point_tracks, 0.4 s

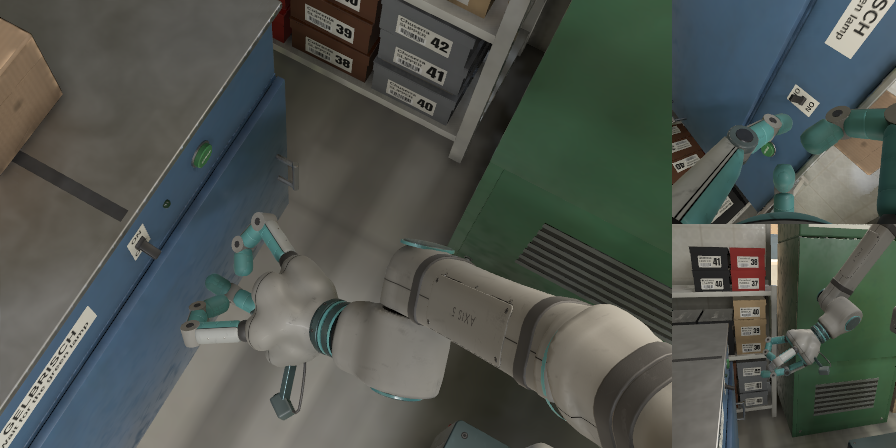R -140 71 1013, -73 -19 65, -47 -56 -69, 18, tips 0 0 179, 25 14 132, -25 14 132. Camera 1695, 4 -34 -94
0: (287.0, 309.1, 0.935)
1: (225.4, 290.8, 1.026)
2: (207.2, 274.3, 1.000)
3: (0.000, 0.000, 0.179)
4: (0.025, 0.014, 0.132)
5: (-0.025, 0.014, 0.132)

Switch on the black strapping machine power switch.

0: (268.4, 301.8, 0.963)
1: (209.8, 284.9, 1.054)
2: (191.6, 268.8, 1.028)
3: (0.000, 0.000, 0.178)
4: (0.025, 0.014, 0.133)
5: (-0.025, 0.014, 0.133)
